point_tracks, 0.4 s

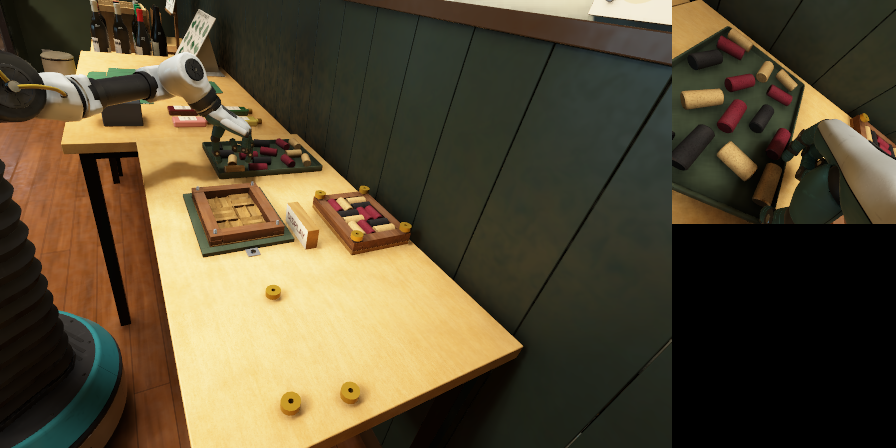R -257 -166 903, -15 83 53, 91 -10 41, 36, tips 15 12 124, 15 82 126, 6 44 75, -10 41 66, -22 39 59. Base. Camera 430, 15 -83 -53
0: (232.7, 109.0, 0.839)
1: (221.1, 157.2, 0.891)
2: (243.9, 156.7, 0.914)
3: (0.015, 0.012, 0.124)
4: (0.015, 0.082, 0.126)
5: (0.006, 0.044, 0.075)
6: (-0.010, 0.041, 0.066)
7: (-0.022, 0.039, 0.059)
base: (0.000, 0.000, 0.000)

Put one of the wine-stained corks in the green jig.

0: (241.9, 107.8, 0.847)
1: (229.7, 155.4, 0.900)
2: (252.4, 155.3, 0.922)
3: (0.015, 0.011, 0.124)
5: (0.006, 0.043, 0.074)
7: (-0.021, 0.039, 0.059)
